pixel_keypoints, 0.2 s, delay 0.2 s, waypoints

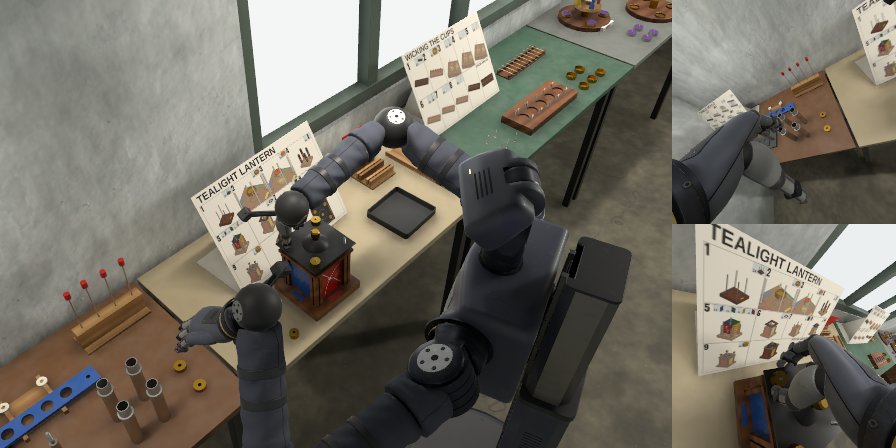R -121 34 1532, -1 71 70, -12 -69 71, 28, tips 14 25 124, 24 68 125, 7 68 125, -10 41 65, -22 39 59. L -203 221 1115, 0 71 70, 90 31 -32, 96, tips 15 12 123, 21 -106 124, 4 -106 125, -13 -107 122, -28 -104 102. Base. Camera 1287, 0 -71 -70

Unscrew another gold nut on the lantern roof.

R447466499444527503456513495t501500500i500500500m500500500r500500500l500500500 L376622500 B500500500
